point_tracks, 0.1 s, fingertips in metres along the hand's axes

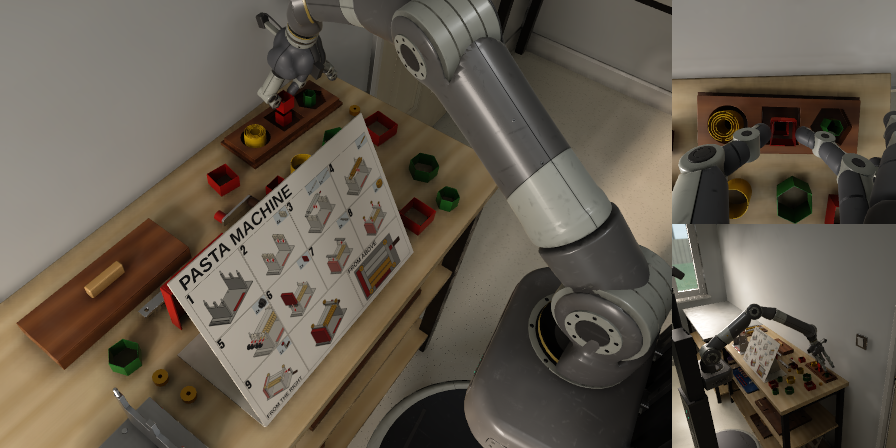R -107 -275 1245, -25 40 88, 67 -59 45, 28, tips 0 -28 176, 30 115 164, 0 24 178, -30 116 164. Base. Camera 915, 5 -61 -79
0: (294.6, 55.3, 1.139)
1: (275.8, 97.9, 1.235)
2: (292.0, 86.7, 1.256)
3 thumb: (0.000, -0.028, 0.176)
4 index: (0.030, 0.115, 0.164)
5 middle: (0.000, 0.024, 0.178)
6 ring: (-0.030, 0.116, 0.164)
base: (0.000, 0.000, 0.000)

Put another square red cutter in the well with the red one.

0: (294.5, 57.0, 1.141)
1: (278.3, 97.7, 1.240)
2: (289.4, 89.9, 1.255)
3 thumb: (0.000, -0.026, 0.175)
4 index: (0.030, 0.115, 0.165)
5 middle: (0.000, 0.021, 0.177)
base: (0.000, 0.000, -0.001)
